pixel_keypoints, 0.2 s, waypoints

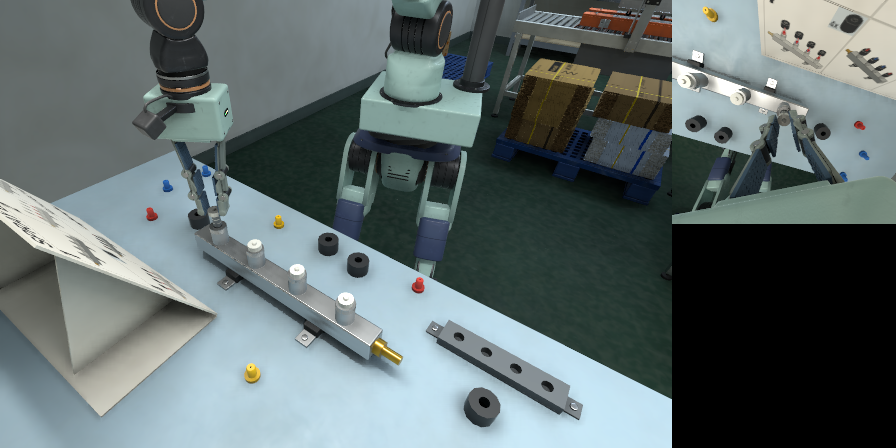R -202 -37 604, -3 78 63, -100 -4 1, 20. Base. Camera 496, 3 -77 -63

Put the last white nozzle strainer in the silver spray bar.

R362367505382469504370467504 B500500500
